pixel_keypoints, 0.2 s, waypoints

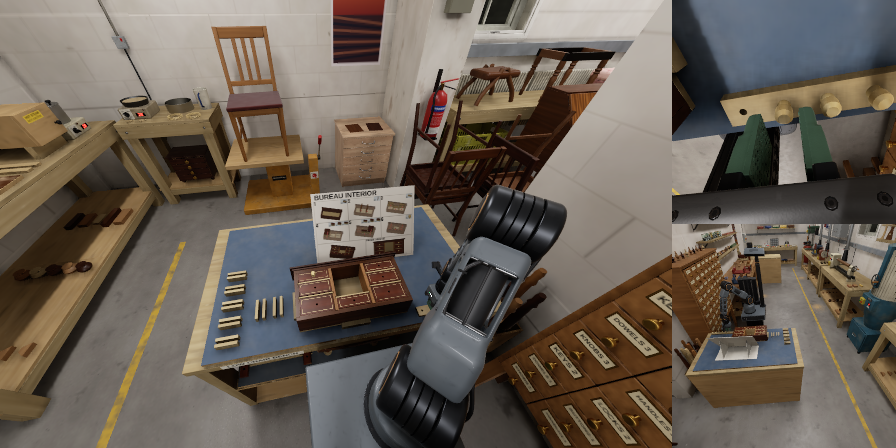R 345 278 770, 0 72 70, 98 -12 13, 27. Base. Head -11 44. Camera 1562, 0 -71 -70

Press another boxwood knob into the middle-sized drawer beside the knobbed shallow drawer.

R609595522590623519603619519 B500500500 E499500
